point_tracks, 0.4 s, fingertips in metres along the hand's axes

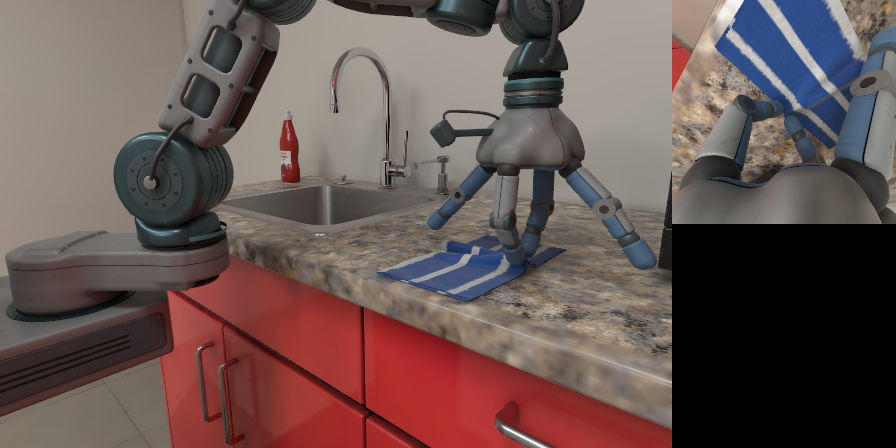R 220 27 513, 3 97 23, 74 -18 65, 9, tips 0 -14 157, 121 0 141, 0 13 157, -119 0 142. Camera 1096, -3 -97 -23
0: (528.0, 142.7, 0.485)
1: (515.0, 248.3, 0.503)
2: (526.2, 243.2, 0.522)
3 thumb: (0.000, -0.014, 0.157)
4 index: (0.121, 0.000, 0.141)
5 middle: (0.000, 0.013, 0.157)
6 ring: (-0.119, 0.000, 0.142)

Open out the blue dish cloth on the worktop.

0: (516.0, 144.7, 0.469)
1: (502.2, 254.0, 0.486)
2: (515.6, 247.9, 0.508)
3 thumb: (0.000, -0.015, 0.157)
4 index: (0.124, 0.000, 0.138)
5 middle: (0.000, 0.016, 0.157)
6 ring: (-0.124, 0.000, 0.139)
